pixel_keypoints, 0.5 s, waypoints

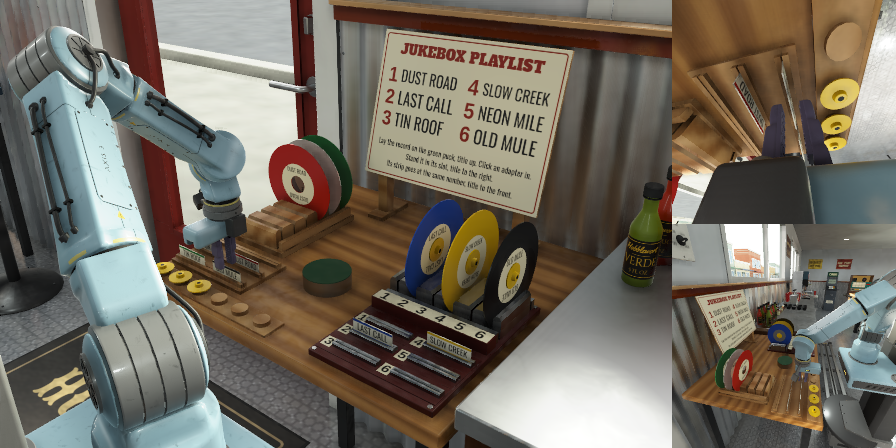R -197 62 1245, 4 90 43, -66 35 -67, 16. Base. Camera 647, -3 -90 -44

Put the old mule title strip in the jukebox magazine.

R383474502398556502383568503 B500500500
